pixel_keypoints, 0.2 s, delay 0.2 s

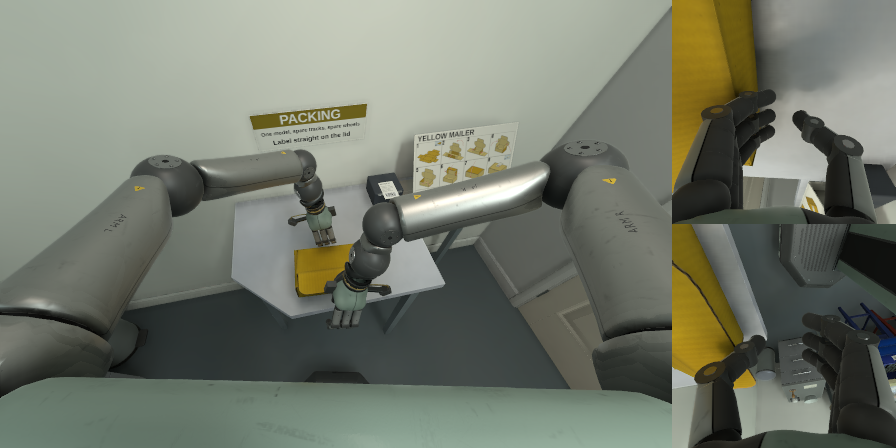R 3 218 619, -26 67 70, 13 74 -66, 40, tips 0 -30 145, 23 28 147, 0 28 147, -23 28 147. L -33 41 836, 18 60 78, -13 -77 63, 18, tips 0 19 145, 23 -18 147, 0 -17 146, -23 -17 147. Base. Head 1 53. Camera 1564, 0 -60 -80

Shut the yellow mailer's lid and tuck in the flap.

R513587516498598522501636520t500500500i500500500m500500500r500501500 L481487506489514506490527506t500500500i500500500m500500500r500500500 B500500500
